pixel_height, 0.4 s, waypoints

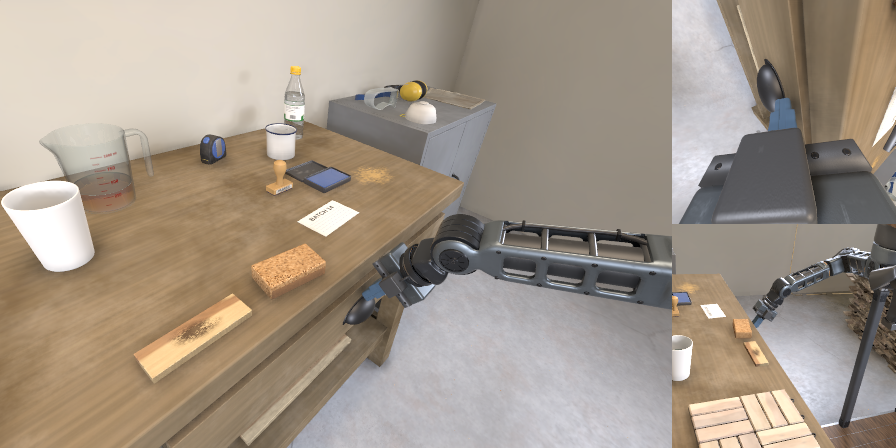R 119 470 466, -41 84 34, -65 -54 54, 0. Camera 562, 6 56 83, 99 -10 0

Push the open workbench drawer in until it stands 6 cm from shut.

R401288141487500484540
